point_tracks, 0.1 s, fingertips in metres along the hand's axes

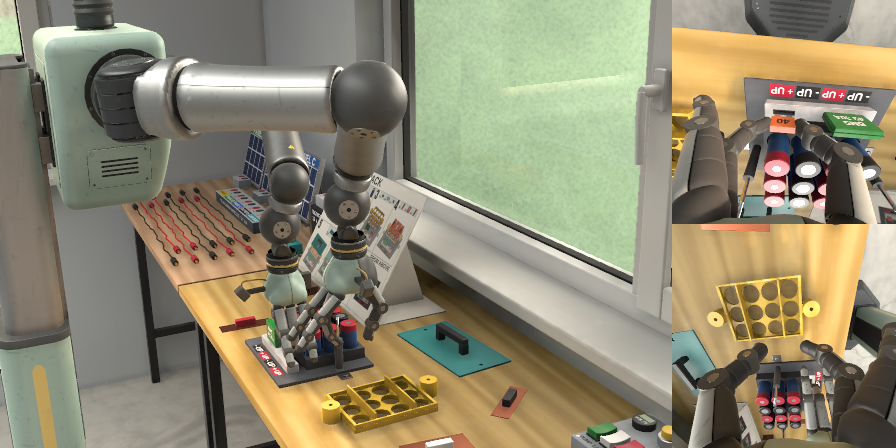R 29 190 1462, 5 95 30, -92 15 -35, 37, tips 0 -28 145, 23 102 129, 0 27 147, -23 102 129. L -93 223 1632, 4 96 29, -38 -26 89, 22, tips 0 19 144, 23 -85 143, 0 -20 146, -23 -81 144. Base. Camera 754, -4 -95 -29
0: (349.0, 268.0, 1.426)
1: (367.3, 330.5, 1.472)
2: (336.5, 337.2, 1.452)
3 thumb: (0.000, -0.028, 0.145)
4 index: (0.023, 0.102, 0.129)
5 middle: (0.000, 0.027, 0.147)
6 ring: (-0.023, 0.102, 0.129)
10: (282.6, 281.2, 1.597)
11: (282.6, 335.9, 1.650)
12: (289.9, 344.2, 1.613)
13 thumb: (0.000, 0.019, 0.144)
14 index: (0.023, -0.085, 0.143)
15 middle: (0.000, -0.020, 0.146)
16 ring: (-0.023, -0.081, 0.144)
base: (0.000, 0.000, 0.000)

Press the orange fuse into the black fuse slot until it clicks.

0: (349.0, 268.0, 1.426)
1: (367.2, 330.5, 1.472)
2: (336.5, 337.1, 1.452)
3 thumb: (0.000, -0.029, 0.145)
5 middle: (0.000, 0.026, 0.147)
10: (282.5, 280.8, 1.597)
11: (283.7, 336.9, 1.644)
12: (288.5, 342.2, 1.620)
13 thumb: (0.000, -0.008, 0.130)
14 index: (0.023, -0.089, 0.139)
15 middle: (0.000, 0.022, 0.120)
16 ring: (-0.023, -0.080, 0.144)
